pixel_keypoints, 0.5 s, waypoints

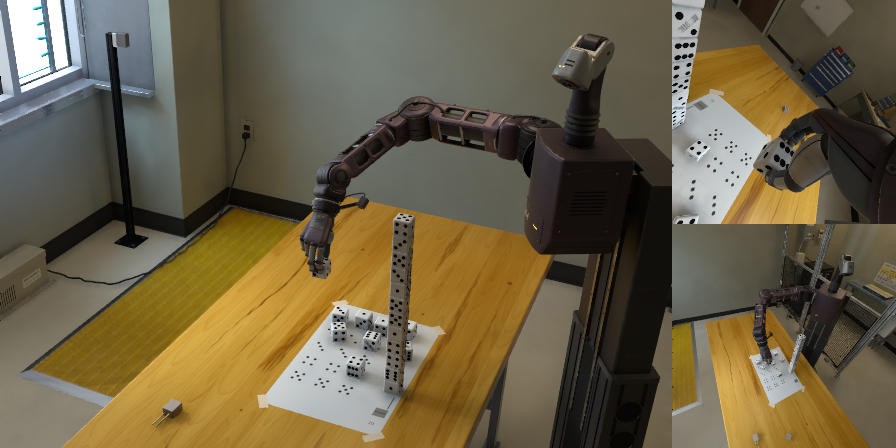R -34 92 1954, -2 88 47, -37 43 -82, 33, tips 12 15 104, 20 61 105, 5 61 105, -8 36 47, -18 35 43. Base. Camera 1261, 2 -88 -47

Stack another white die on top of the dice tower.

R485466491488532488481543494t501516497i499492498m499493498r500500500l500500500 B500500500
